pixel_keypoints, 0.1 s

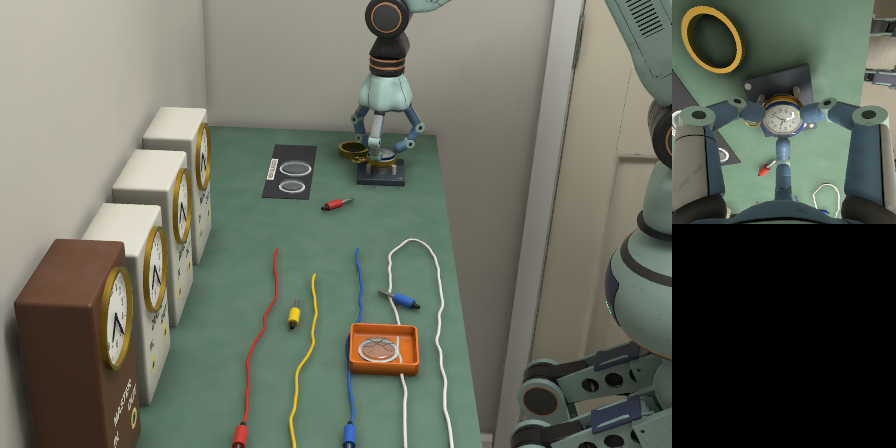R 82 -125 1619, -3 88 47, 69 35 -63, 43, tips 0 -31 133, 25 13 133, -26 14 133. Base. Camera 678, 3 -89 -46

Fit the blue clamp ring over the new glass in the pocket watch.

R548297500535387497555399503t500503499i498498499m502499498 B500500500
